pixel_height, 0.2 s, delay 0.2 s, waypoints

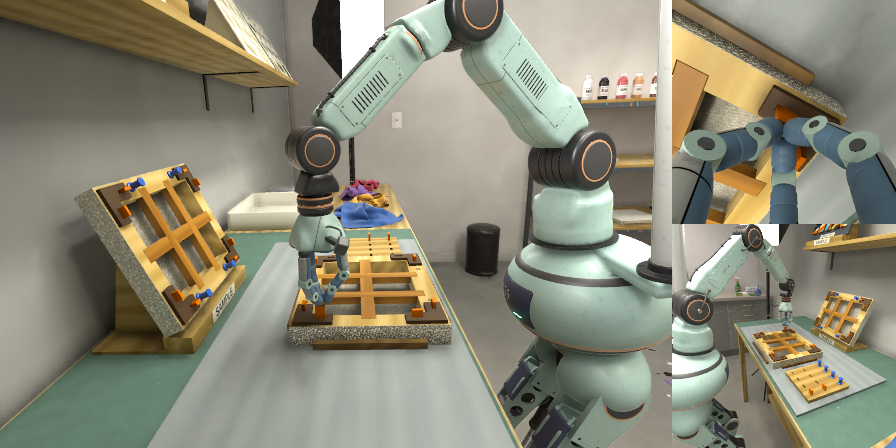R -39 298 643, 0 100 1, -100 0 5, 2, tips 0 -9 147, 7 4 146, -8 5 147. Base. Camera 398, -1 26 97, 100 4 0

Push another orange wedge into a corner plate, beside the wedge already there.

R318298094501500500498t500507498i494496497m508495497 B500500500
